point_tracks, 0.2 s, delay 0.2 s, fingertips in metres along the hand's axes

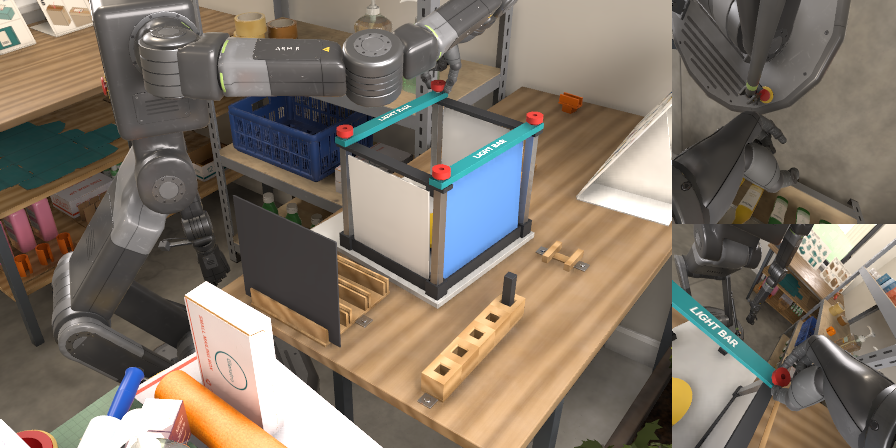R 204 -276 1399, 5 83 56, -78 -31 54, 12, tips 16 28 124, 16 67 125, 6 43 68, -10 40 61, -21 40 55. L -360 139 2050, -7 16 98, -33 -93 13, 27, tips 15 -17 124, 15 -76 126, 7 -44 74, -10 -40 66, -21 -39 59. Base. Camera 1629, -5 -83 -56
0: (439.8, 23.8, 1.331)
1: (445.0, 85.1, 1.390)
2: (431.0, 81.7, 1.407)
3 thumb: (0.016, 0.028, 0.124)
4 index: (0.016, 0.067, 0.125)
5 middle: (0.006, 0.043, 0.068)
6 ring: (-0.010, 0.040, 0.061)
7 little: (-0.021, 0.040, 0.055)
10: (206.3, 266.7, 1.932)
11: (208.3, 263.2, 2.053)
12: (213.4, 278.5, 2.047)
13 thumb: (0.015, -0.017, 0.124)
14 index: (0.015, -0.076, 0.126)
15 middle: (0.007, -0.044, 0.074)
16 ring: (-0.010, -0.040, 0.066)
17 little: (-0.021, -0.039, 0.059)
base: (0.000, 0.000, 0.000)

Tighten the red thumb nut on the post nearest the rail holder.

0: (439.5, 24.0, 1.333)
1: (440.8, 85.3, 1.392)
2: (434.8, 82.1, 1.407)
3 thumb: (0.016, 0.035, 0.122)
4 index: (0.016, 0.059, 0.123)
5 middle: (0.006, 0.043, 0.064)
6 ring: (-0.010, 0.041, 0.057)
7 little: (-0.021, 0.040, 0.052)
10: (206.3, 266.7, 1.932)
11: (208.4, 263.2, 2.053)
12: (213.4, 278.5, 2.047)
14 index: (0.015, -0.075, 0.126)
16 ring: (-0.010, -0.040, 0.065)
